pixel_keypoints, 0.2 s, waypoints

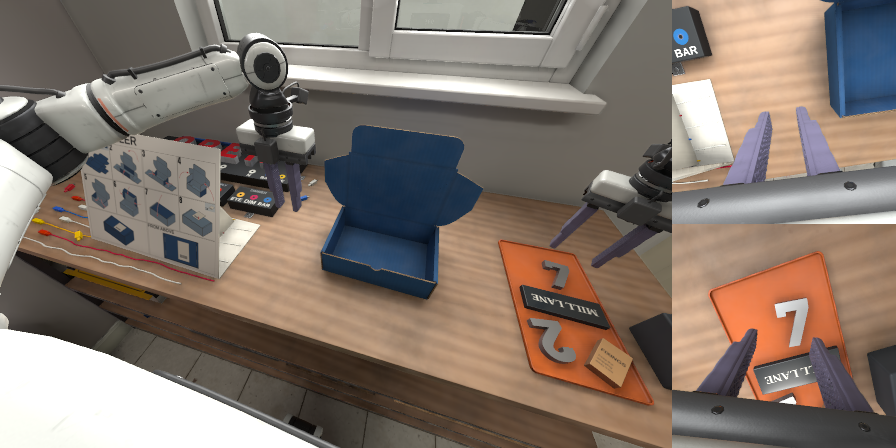R 517 57 498, 0 69 73, 73 50 -47, 64. L -106 -48 514, 0 70 71, 95 23 -22, 30. Base. Camera 1275, 0 -70 -71

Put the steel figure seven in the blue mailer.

R792475509720522506767554503 L442392501462470500442463500 B500500500
